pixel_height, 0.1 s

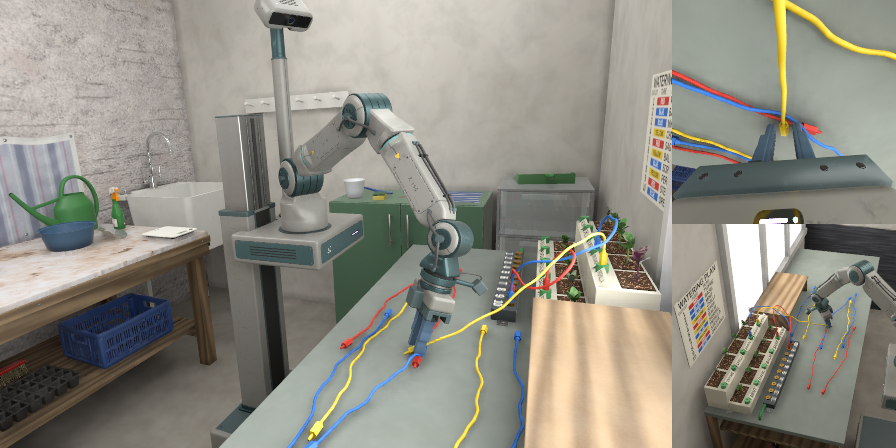R 139 449 803, -31 95 -4, 14 0 -99, 24. Base. Camera 472, -1 23 97, 100 6 0

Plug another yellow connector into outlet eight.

R416343022500500500476
